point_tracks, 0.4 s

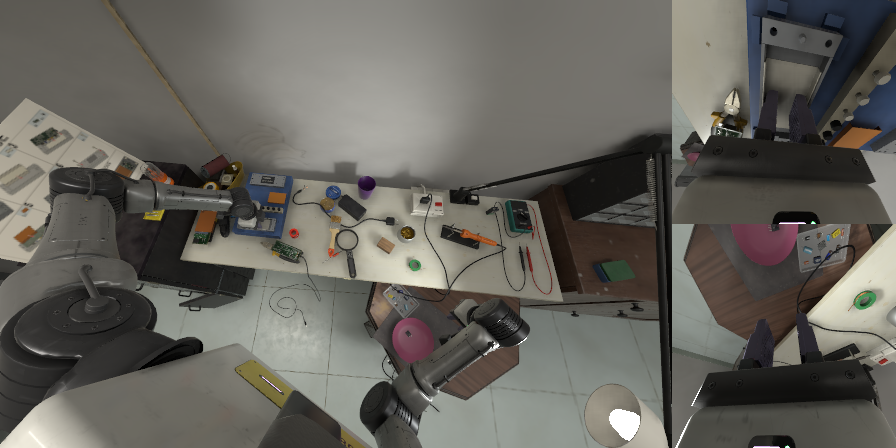R 353 275 641, 0 38 93, -61 -73 30, 30. L -309 -5 879, 0 38 93, 10 -92 38, 18. Base. Head 32 68. Camera 867, 0 -38 -93
0: (484.2, 320.1, 0.530)
1: (465.2, 326.7, 0.634)
2: (451.6, 311.6, 0.649)
10: (245.0, 208.4, 0.768)
11: (257.4, 217.4, 0.887)
12: (255.1, 226.3, 0.872)
base: (0.000, 0.000, 0.000)
head: (0.559, 1.186)

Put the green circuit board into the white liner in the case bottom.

0: (484.3, 320.2, 0.530)
1: (465.3, 326.8, 0.634)
2: (451.6, 311.7, 0.649)
10: (243.1, 206.1, 0.742)
11: (256.1, 215.8, 0.861)
12: (253.7, 224.9, 0.846)
head: (0.556, 1.185)
